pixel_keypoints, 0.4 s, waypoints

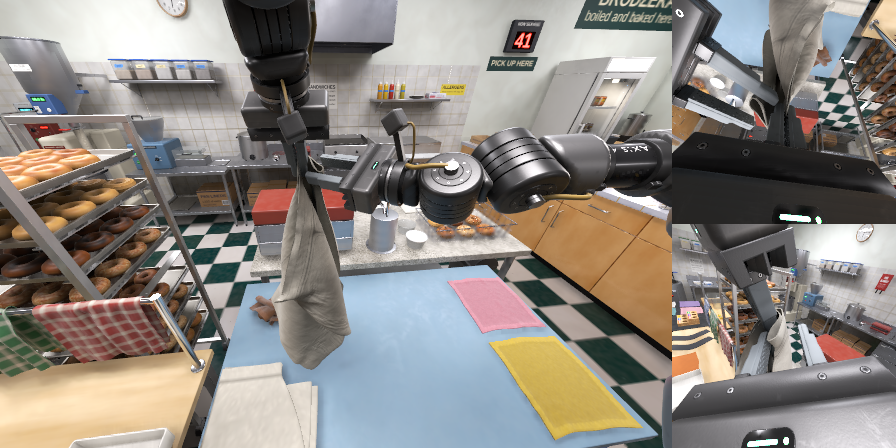R -27 -97 396, -84 -25 48, 48 -74 47, 39. L -64 -98 392, 2 54 84, -100 2 1, 3. Base. Head -12 32. Camera 1662, 0 -85 -52

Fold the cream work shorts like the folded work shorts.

R548433499476431504491404496 L449312498457416498468415498 B500500500 E500500
